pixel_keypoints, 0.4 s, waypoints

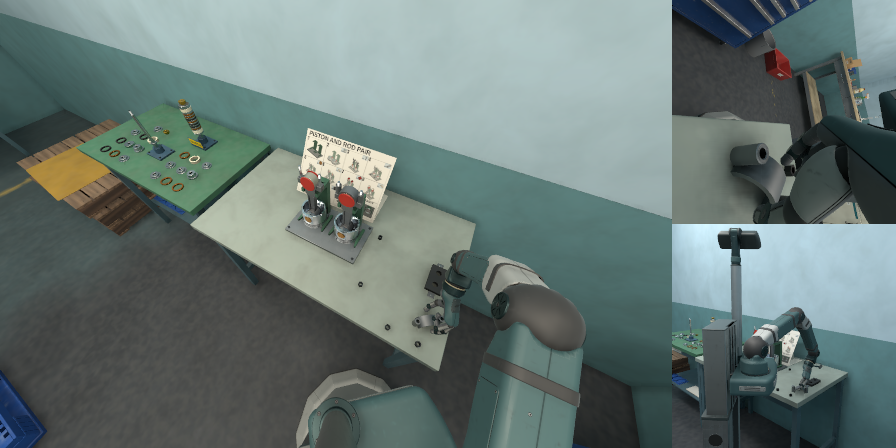R 319 323 754, -43 55 72, 9 82 -57, 35, tips 15 12 125, 15 81 125, 6 43 74. Base. Head 79 55. Camera 841, 0 -57 -82

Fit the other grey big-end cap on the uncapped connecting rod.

R622628499590632496595652503t500506500i500495500m500500500 B500500500
